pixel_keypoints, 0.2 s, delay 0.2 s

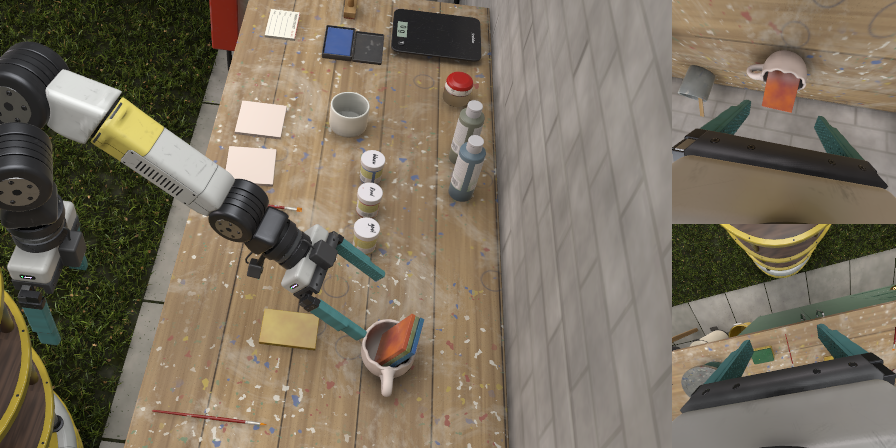R -369 100 1061, -8 62 78, 10 -77 63, 110. L 50 128 1278, 76 57 33, 28 -73 62, 110. Camera 1211, 7 -62 -78

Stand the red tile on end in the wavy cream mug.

R210529500213670500243551500 L455508509521526508500616509
